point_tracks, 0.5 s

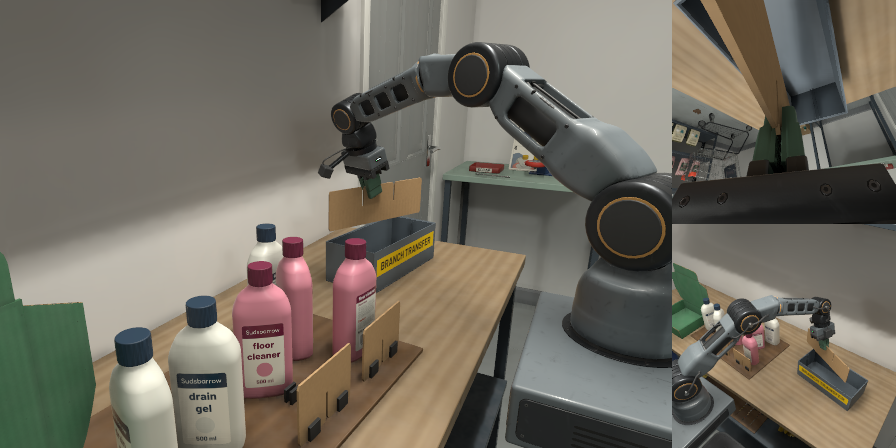R 85 -78 1113, 26 85 46, -61 -22 76, 2. Base. Camera 456, 0 -96 -28
0: (359.2, 141.8, 1.057)
1: (374.8, 190.2, 1.104)
2: (368.4, 188.6, 1.121)
base: (0.000, 0.000, 0.000)

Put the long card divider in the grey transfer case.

0: (373.1, 152.5, 1.092)
1: (384.5, 197.8, 1.150)
2: (377.3, 196.6, 1.162)
